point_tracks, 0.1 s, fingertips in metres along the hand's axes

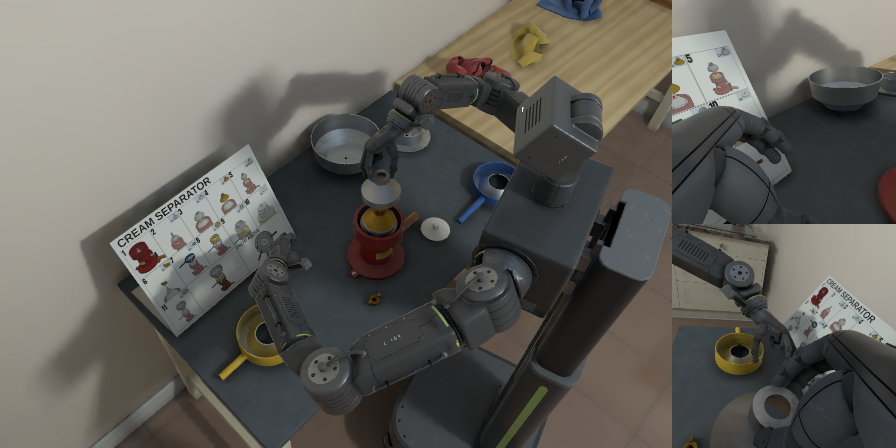R 104 -112 1352, 6 90 43, -97 14 -17, 31, tips 13 16 104, 20 59 105, 5 60 105, -9 36 47, -18 35 42. L -88 70 1419, 48 18 86, 41 82 -40, 56, tips 12 -5 105, 20 -74 105, 6 -74 106, -9 -34 55, -18 -33 50. Base. Camera 2117, 0 -60 -80
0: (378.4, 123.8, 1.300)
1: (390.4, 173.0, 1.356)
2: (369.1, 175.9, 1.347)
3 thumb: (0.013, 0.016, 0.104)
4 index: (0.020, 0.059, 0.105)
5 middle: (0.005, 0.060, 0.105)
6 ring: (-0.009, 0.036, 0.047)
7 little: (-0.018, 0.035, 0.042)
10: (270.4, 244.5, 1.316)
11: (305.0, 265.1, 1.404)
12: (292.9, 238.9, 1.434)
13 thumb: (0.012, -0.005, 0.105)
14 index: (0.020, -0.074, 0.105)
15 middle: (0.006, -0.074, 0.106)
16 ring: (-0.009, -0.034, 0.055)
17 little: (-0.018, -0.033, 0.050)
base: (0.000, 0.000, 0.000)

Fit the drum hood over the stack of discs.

0: (378.2, 136.0, 1.323)
1: (388.1, 183.8, 1.378)
2: (373.5, 186.5, 1.371)
3 thumb: (0.015, 0.038, 0.099)
4 index: (0.018, 0.048, 0.103)
5 middle: (0.005, 0.048, 0.101)
6 ring: (-0.009, 0.035, 0.047)
10: (270.4, 244.5, 1.316)
11: (305.0, 265.0, 1.404)
12: (292.9, 239.0, 1.434)
13 thumb: (0.012, -0.006, 0.105)
15 middle: (0.006, -0.073, 0.106)
17 little: (-0.017, -0.033, 0.050)
